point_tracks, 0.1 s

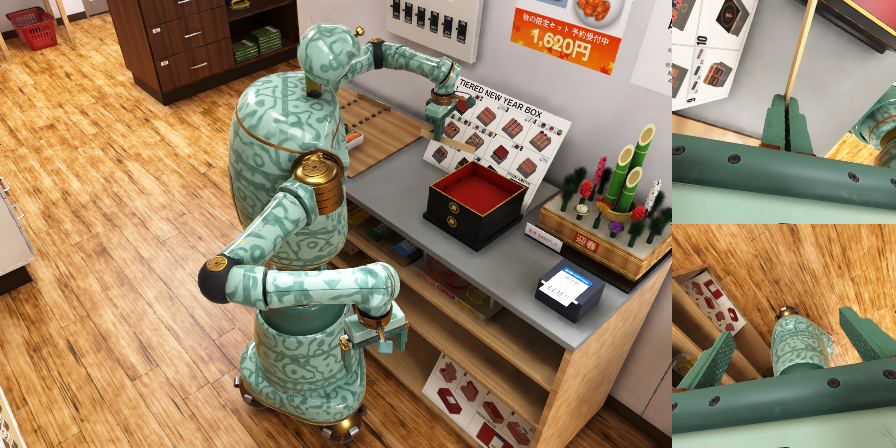R 79 269 1154, 5 76 65, -91 30 -28, 110. L 316 -271 1739, 2 76 65, -60 53 -60, 2. Base. Camera 1112, -4 -76 -65
0: (373.3, 315.9, 1.077)
1: (401.3, 343.0, 1.173)
2: (344.7, 365.9, 1.136)
10: (441.1, 100.0, 1.661)
11: (435.6, 136.7, 1.732)
12: (439.1, 133.6, 1.745)
base: (0.000, 0.000, 0.000)

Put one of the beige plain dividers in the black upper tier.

0: (373.3, 316.0, 1.077)
1: (401.4, 343.0, 1.173)
2: (344.8, 365.9, 1.136)
10: (452.0, 107.3, 1.625)
11: (446.6, 144.3, 1.696)
12: (449.6, 141.3, 1.708)
